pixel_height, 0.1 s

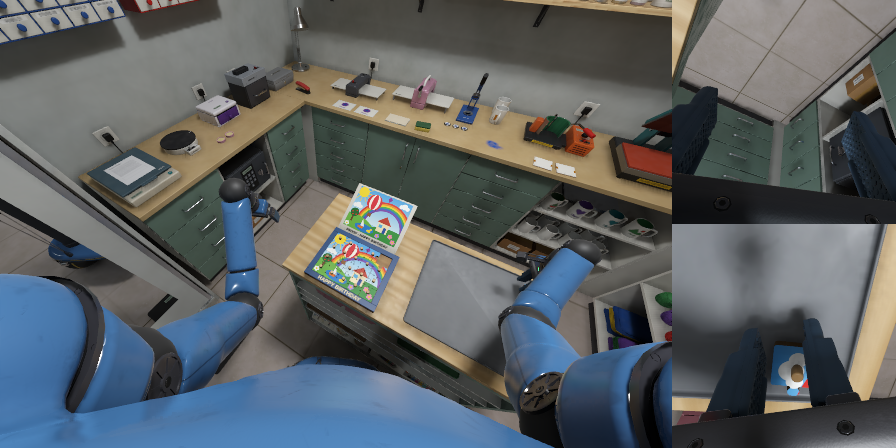R 663 761 297, -1 100 0, 28 1 96, 30. L -270 653 515, 4 94 34, -99 0 12, 94. Base. Camera 822, 0 81 59, 100 0 0

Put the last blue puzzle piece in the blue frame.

R536287053500503499500 L262216168
